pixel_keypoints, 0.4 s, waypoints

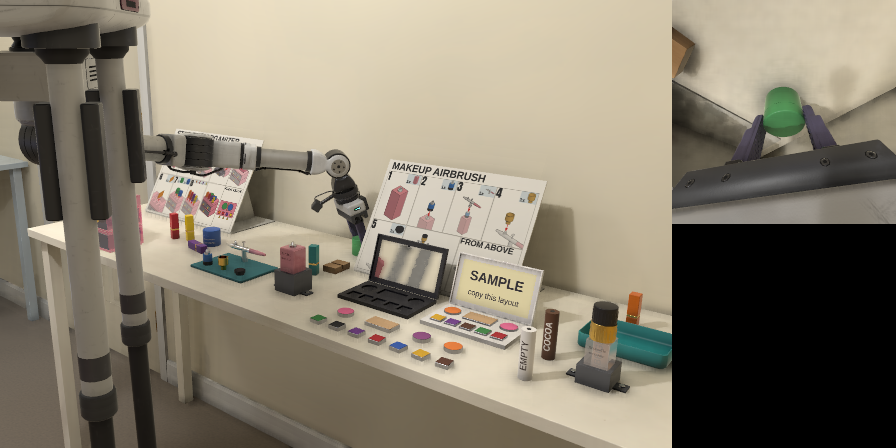R 67 43 1814, 30 89 34, -34 -23 91, 49. Base. Camera 1364, 1 -96 -27

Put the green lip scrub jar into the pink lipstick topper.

R511437493527502496520495491 B500500500
